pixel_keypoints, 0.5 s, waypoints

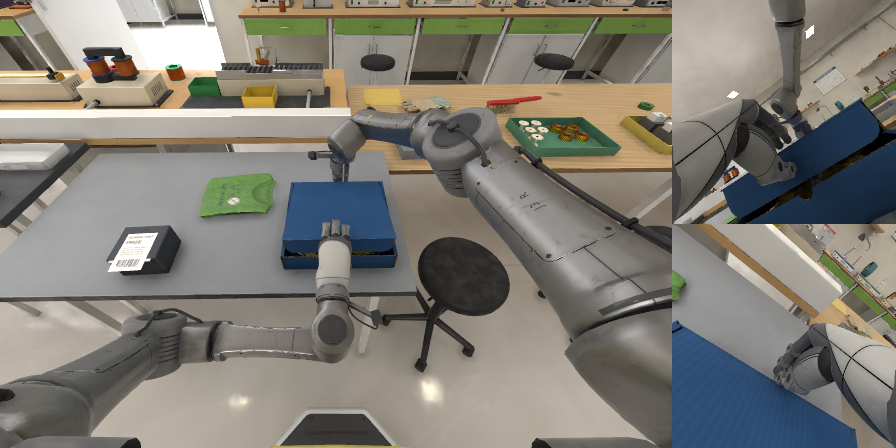R 6 -146 888, 0 68 73, 0 -73 68, 0, tips 18 48 134, 25 59 135, 7 56 136, -12 55 131. L 9 39 639, 0 -27 96, 0 96 27, 30, tips 15 -28 134, 25 -74 135, 7 -74 136, -12 -74 131. Base. Head 0 49. Camera 623, 0 -66 -75

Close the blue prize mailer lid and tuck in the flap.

R501387502501437502501432502t500502500i499498499m500498499 L504556525503538518503514521t500499500i500500500m500500500r500500500 B500500500
